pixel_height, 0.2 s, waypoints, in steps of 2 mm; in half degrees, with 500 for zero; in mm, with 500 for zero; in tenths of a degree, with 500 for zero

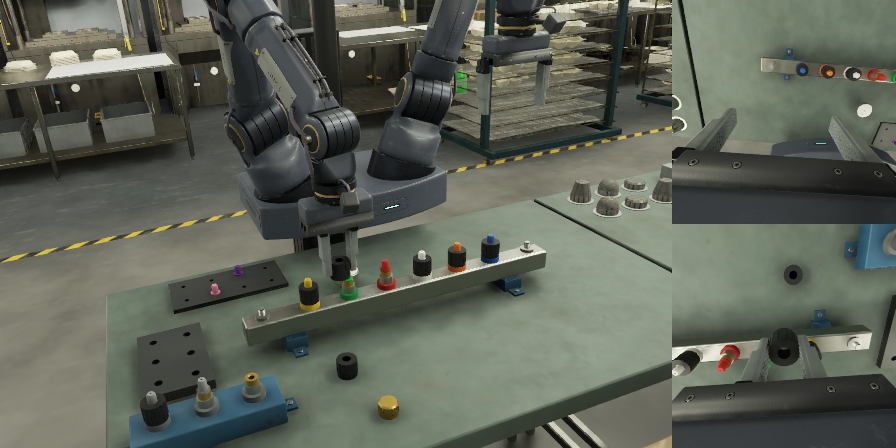R -24 452 833, -1 100 0, -94 -1 -35, 32. L 306 251 1042, 0 100 0, -94 0 -35, 110. Base. Camera 1437, -3 41 91, 100 7 0

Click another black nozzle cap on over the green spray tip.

R342252492500500500489 L511102593500500500500 B500500500
